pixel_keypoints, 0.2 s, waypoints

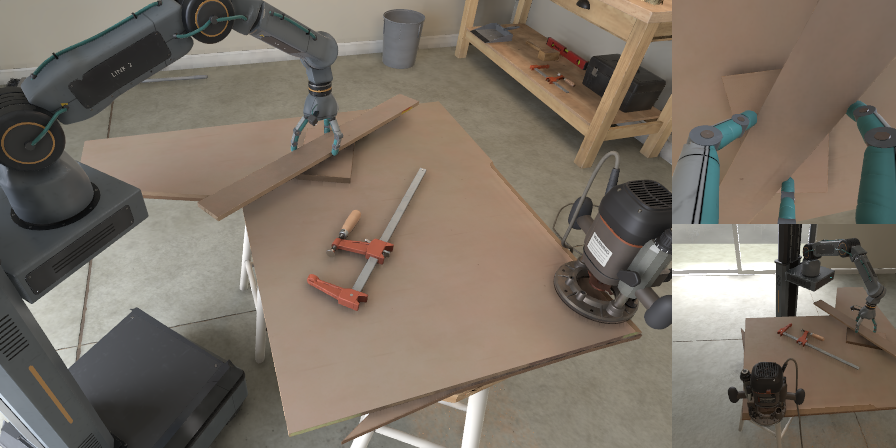R -36 -220 1303, 2 78 62, -75 -40 53, 118, tips 0 -43 150, 66 45 146, -65 44 146. Camera 1553, 3 -74 -67

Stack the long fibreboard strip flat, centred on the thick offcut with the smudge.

R484311523503381527470362519t500532489i491480504m509479504
